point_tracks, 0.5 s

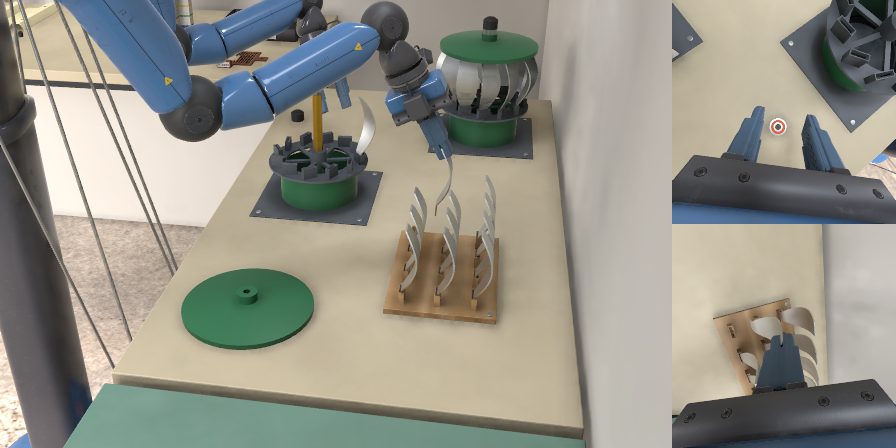R 176 -123 1357, 45 81 38, 87 -32 -36, 1. L -4 -249 1738, 27 96 5, -85 26 -45, 46. Base. Camera 750, -1 -87 -50
0: (411.7, 84.0, 1.311)
1: (436.5, 150.2, 1.361)
2: (448.5, 145.5, 1.353)
10: (317.5, 48.2, 1.732)
11: (319.5, 107.1, 1.723)
12: (346.3, 100.8, 1.753)
base: (0.000, 0.000, 0.000)

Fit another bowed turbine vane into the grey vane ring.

0: (353.4, 44.7, 1.360)
1: (381.1, 108.8, 1.411)
2: (391.8, 103.9, 1.404)
10: (317.1, 48.0, 1.732)
11: (319.2, 106.9, 1.723)
12: (346.0, 100.6, 1.753)
